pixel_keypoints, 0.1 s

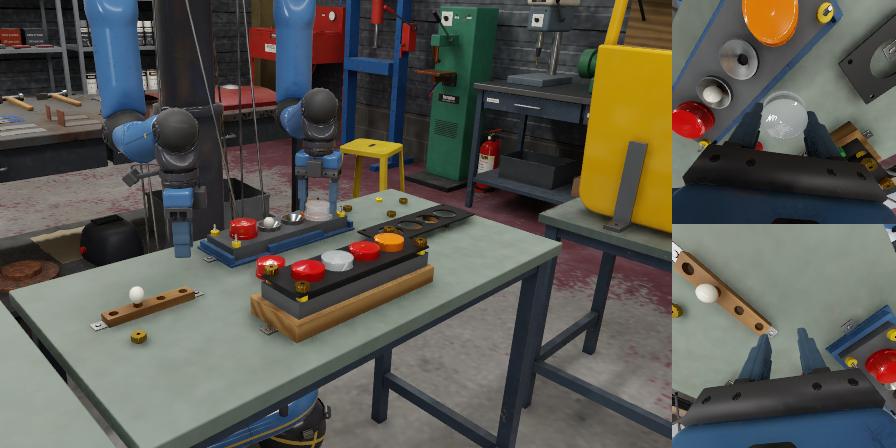R -288 42 1103, -3 93 36, -14 -36 92, 38. L -40 -41 1307, -2 94 35, 98 9 -19, 57. Base. Camera 525, 3 -94 -35

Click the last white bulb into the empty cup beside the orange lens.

R325455463328559463332539465 L462391505477470505447466504
